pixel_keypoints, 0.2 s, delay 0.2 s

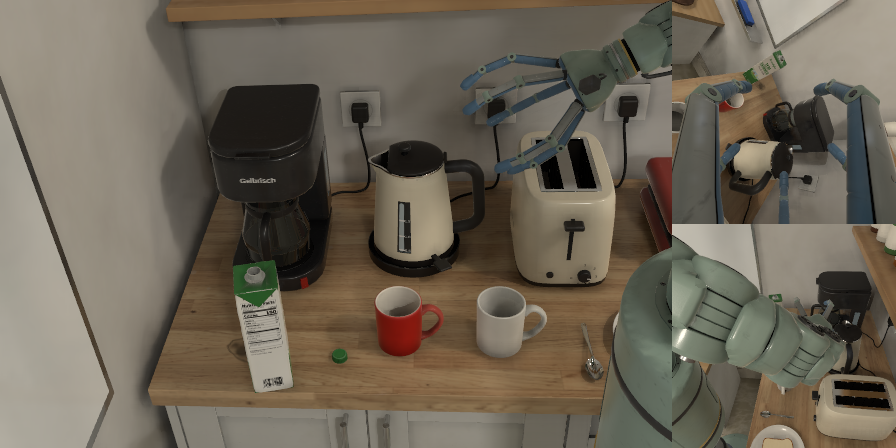R 236 -146 1241, -83 43 36, -8 -73 68, 147, tips 0 -83 192, 74 -24 192, 46 63 192, -46 63 192, -74 -24 192. Camera 1011, -8 -80 -60

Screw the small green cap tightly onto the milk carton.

R679334492625448520593334467t500514500i483505500m489485500r511485500l517505500
